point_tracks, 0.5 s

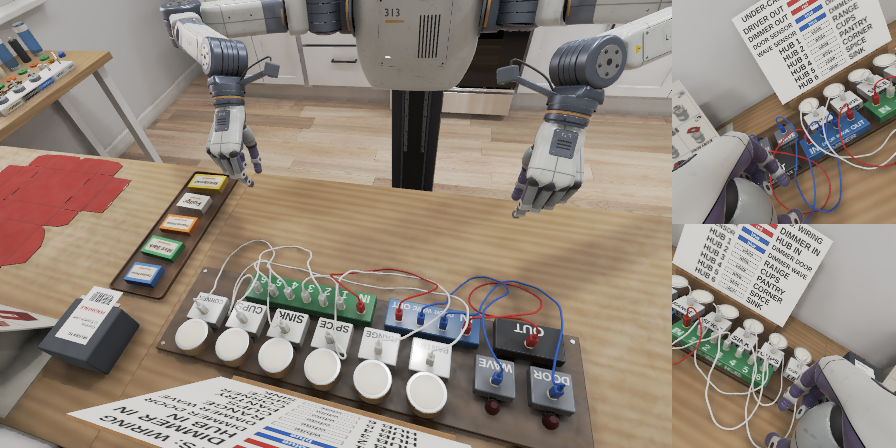R -170 -101 749, 28 66 70, -28 75 -60, 13, tips 15 27 124, 15 67 125, 7 43 74, -10 40 66, -21 39 60. L 308 -36 618, -5 61 79, 27 -75 60, 14, tips 15 -27 124, 15 -67 125, 7 -43 74, -10 -40 66, -21 -39 60. Base. Camera 1485, -12 -65 -75
0: (223.6, 123.9, 0.665)
1: (255.6, 168.3, 0.759)
2: (248.9, 179.1, 0.739)
3: (0.015, 0.027, 0.124)
4: (0.015, 0.067, 0.125)
5: (0.007, 0.043, 0.074)
6: (-0.010, 0.040, 0.066)
7: (-0.021, 0.039, 0.060)
10: (553.9, 146.7, 0.523)
11: (516.7, 194.9, 0.628)
12: (517.3, 209.1, 0.608)
13: (0.015, -0.027, 0.124)
14: (0.015, -0.067, 0.125)
15: (0.007, -0.043, 0.074)
16: (-0.010, -0.040, 0.066)
17: (-0.021, -0.039, 0.060)
base: (0.000, 0.000, 0.000)

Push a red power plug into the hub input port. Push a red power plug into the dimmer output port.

done
